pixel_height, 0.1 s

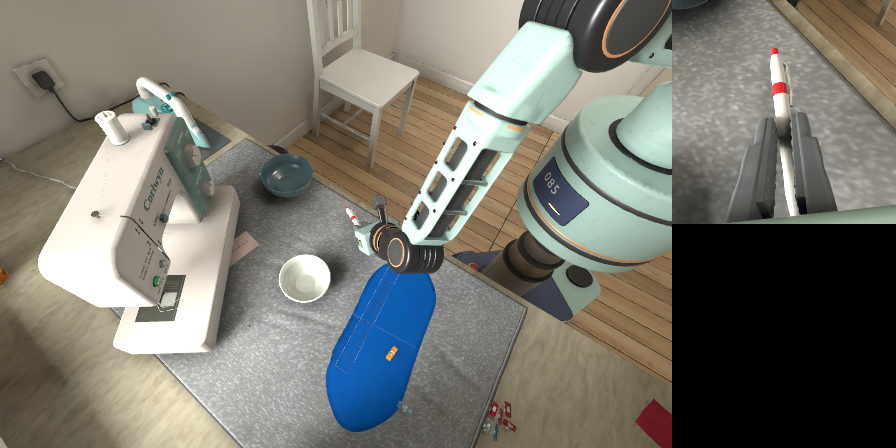R 72 620 413, -34 65 67, 89 0 46, 10. Camera 658, 3 83 56, 100 -3 0

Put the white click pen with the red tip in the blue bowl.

R345205079497487499498
